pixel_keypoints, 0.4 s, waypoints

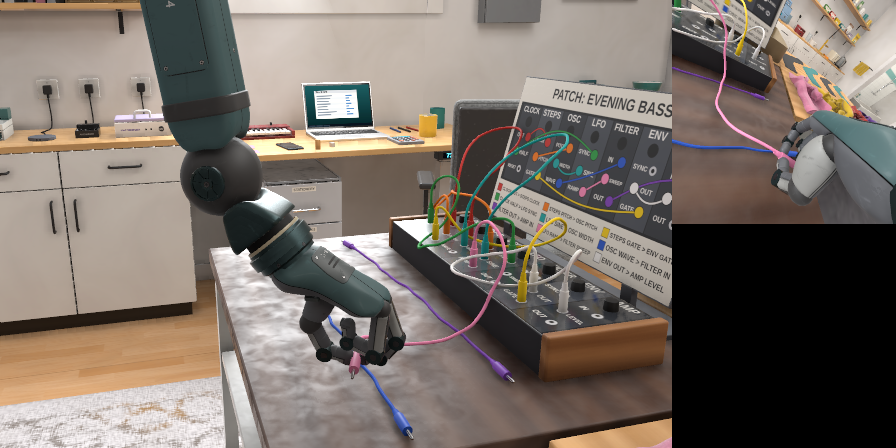R 21 147 673, 7 93 35, 95 4 -30, 0, tips 17 37 105, 21 55 107, 7 45 63. Camera 1188, -1 -96 -28

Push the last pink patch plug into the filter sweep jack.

R497456528511606546533607541t503509496i500490494m500500499
